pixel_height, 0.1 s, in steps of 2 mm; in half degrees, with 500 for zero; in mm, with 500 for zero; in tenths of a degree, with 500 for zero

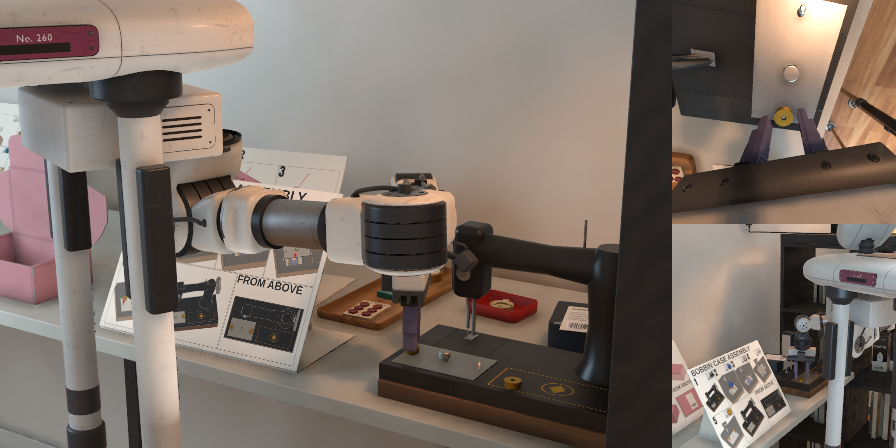R 113 572 1477, 0 100 0, -18 0 -98, 33. Base. Camera 1505, 0 26 97, 100 0 0

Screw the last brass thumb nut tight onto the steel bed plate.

R416332473500458500500 B500500500
